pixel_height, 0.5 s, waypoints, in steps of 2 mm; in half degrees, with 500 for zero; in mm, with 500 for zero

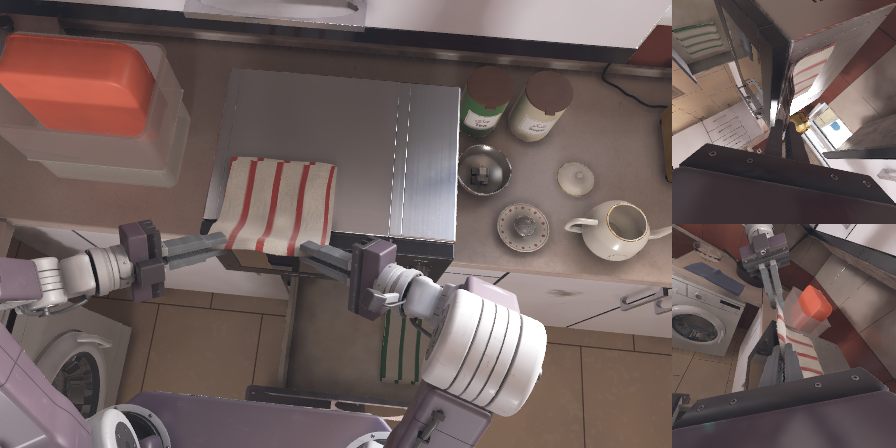R -45 850 243, -80 41 45, 6 -68 73, 6. L -193 850 258, 83 44 36, 8 -72 69, 8. Camera 2122, 0 95 32, 100 0 0

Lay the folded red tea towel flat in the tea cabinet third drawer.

R316264692468509490494 L211254692466490516492
